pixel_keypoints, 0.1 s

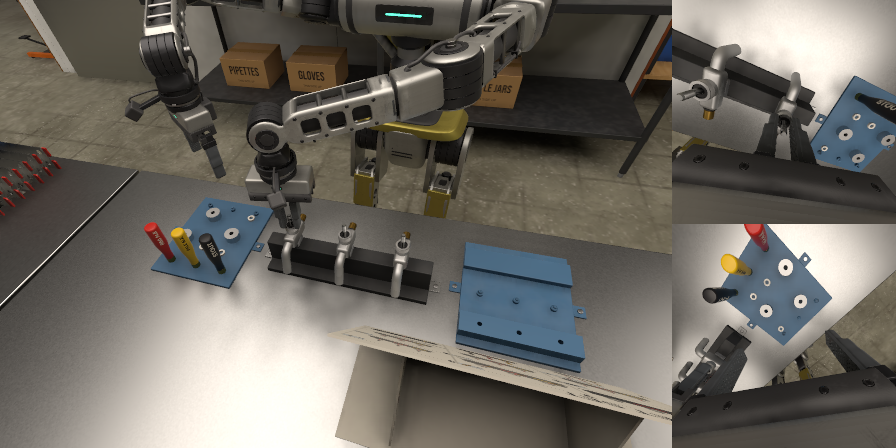R -265 -136 760, 8 68 73, -61 -54 57, 110. L -89 -6 720, 7 68 73, -99 -4 14, 17. Base. Camera 1498, -8 -68 -73

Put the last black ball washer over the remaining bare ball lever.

R363332524392424538374394507 L441420494440491496466493494 B500500500
